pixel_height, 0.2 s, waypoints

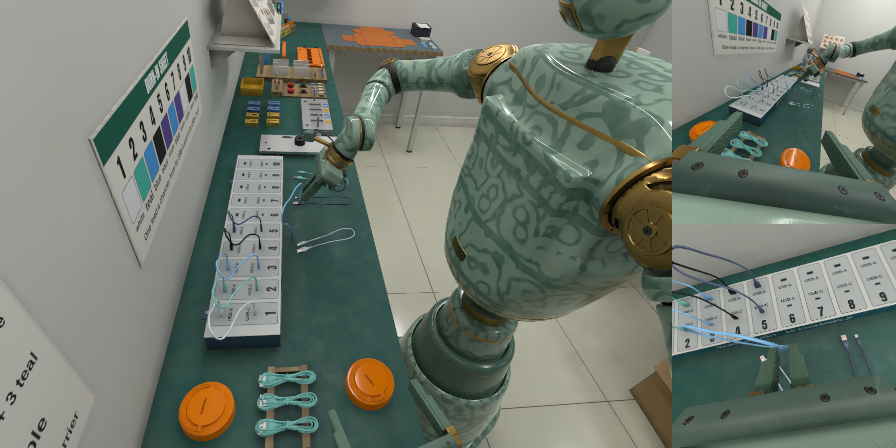R -29 575 757, -55 83 -5, -9 0 100, 14. L 96 490 199, -36 21 91, 93 1 37, 110. Base. Camera 717, 6 66 75, 100 -9 0

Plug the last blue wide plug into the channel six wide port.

R266201102502495497486 L376405227500501501500
